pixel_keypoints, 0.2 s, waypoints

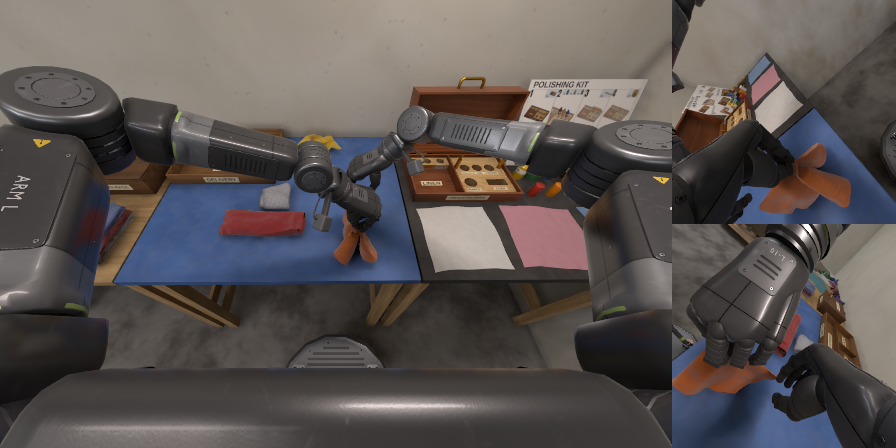R 69 -82 624, 0 58 82, -100 1 0, 14, tips 15 32 124, 21 61 125, 4 61 125, -13 62 122, -27 64 109. L 63 6 564, 0 49 87, -100 0 0, 0, tips 13 -40 125, 21 -52 126, 5 -52 126, -13 -47 122, -28 -49 109. Base. Head 0 54. Camera 624, 0 -58 -82

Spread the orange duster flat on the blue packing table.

R538399499540452500525452500t500500500i500500500m500500500r500500500l500500500 L528458499519501497527501497t504476490i499513495m500507497r500499500l500499500 B500500500
